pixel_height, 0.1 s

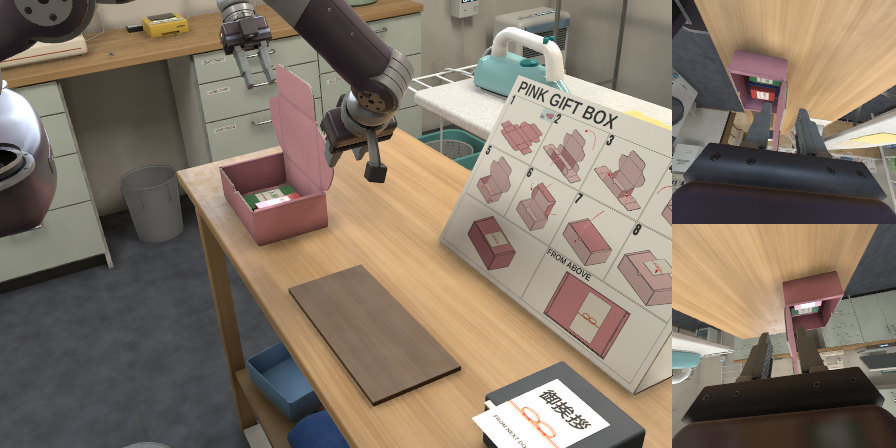R -16 410 936, -25 71 66, -92 2 -38, 35. L -185 394 1300, 26 80 -54, 91 -2 42, 35. Base. Camera 596, -4 50 87, 100 7 0

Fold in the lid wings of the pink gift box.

R349150184503495503500 L259079202500500500500 B500500500
